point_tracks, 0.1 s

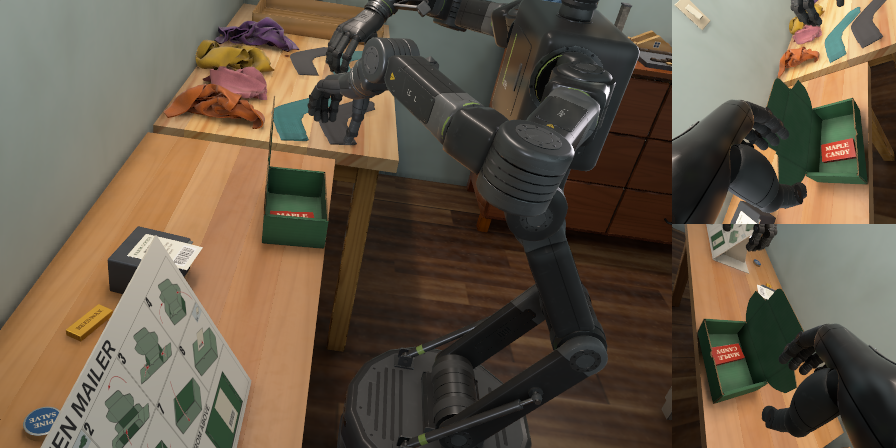R 36 -348 1443, -25 88 41, -61 19 -77, 53, tips 15 13 124, 21 81 125, 4 81 125, -12 82 122, -28 84 110. L 6 -181 1173, -22 73 64, 46 66 -60, 55, tips 15 -12 124, 21 -82 125, 4 -82 125, -13 -83 122, -27 -84 109. Base. Camera 1580, 13 -84 -53
0: (364.7, 17.0, 1.394)
1: (359.9, 70.3, 1.471)
2: (341.1, 70.3, 1.414)
3: (0.015, 0.013, 0.124)
4: (0.021, 0.081, 0.125)
5: (0.004, 0.081, 0.125)
6: (-0.012, 0.082, 0.122)
7: (-0.028, 0.084, 0.110)
10: (354.0, 67.8, 1.096)
11: (347.9, 137.2, 1.150)
12: (329.2, 114.1, 1.195)
13: (0.015, -0.012, 0.124)
14: (0.021, -0.082, 0.125)
15: (0.004, -0.082, 0.125)
16: (-0.013, -0.083, 0.122)
17: (-0.027, -0.084, 0.109)
base: (0.000, 0.000, 0.000)

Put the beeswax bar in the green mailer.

0: (363.8, 17.2, 1.394)
1: (359.2, 70.5, 1.471)
2: (340.3, 70.5, 1.414)
5: (0.004, 0.082, 0.125)
10: (352.9, 68.0, 1.096)
11: (347.0, 137.5, 1.151)
12: (328.2, 114.3, 1.196)
14: (0.021, -0.083, 0.126)
17: (-0.027, -0.085, 0.108)
base: (0.029, 0.001, 0.008)
